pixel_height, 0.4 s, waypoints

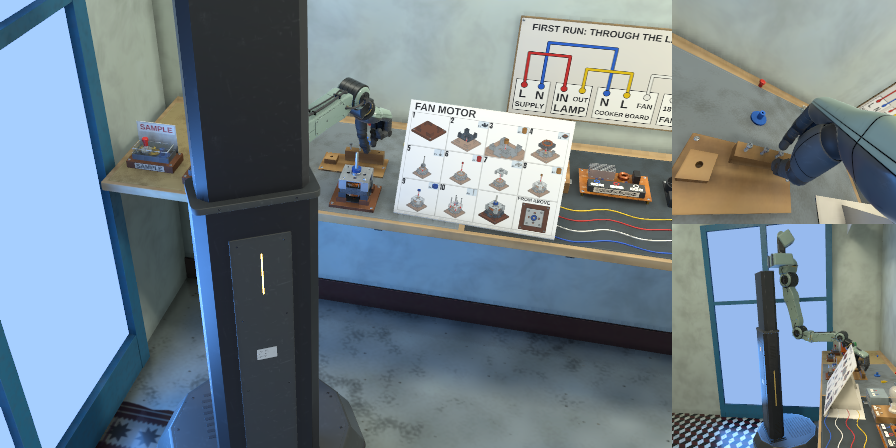R 110 1121 1962, 3 100 5, 54 -6 84, 8, tips 20 37 148, 21 75 150, 8 53 90, -13 49 80. Base. Camera 1183, 1 58 81, 100 -1 0

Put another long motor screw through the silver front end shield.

R369144062500500500494t500504501i501495500m500500501r500500501 B500500500
